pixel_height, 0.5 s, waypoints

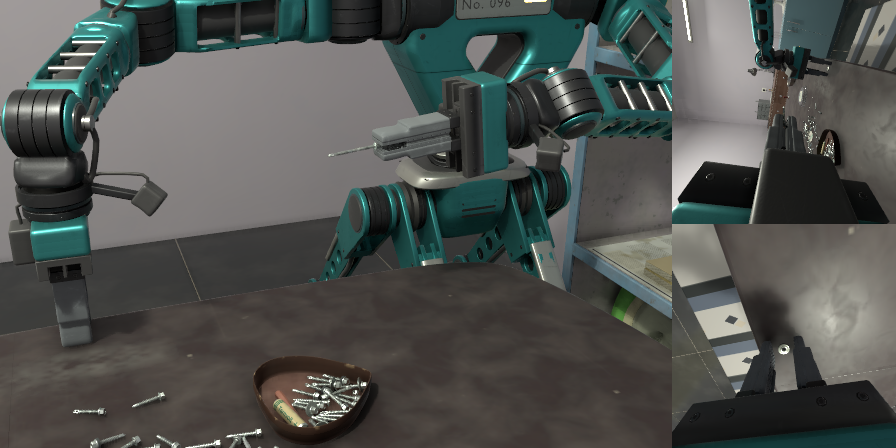R -267 392 699, 0 100 0, 31 0 -95, 26. L 50 222 759, -94 10 -33, 10 99 3, 4. Camera 404, 0 38 93, 100 1 0

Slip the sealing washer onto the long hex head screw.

R075325010500500500474 L387143181500500500496
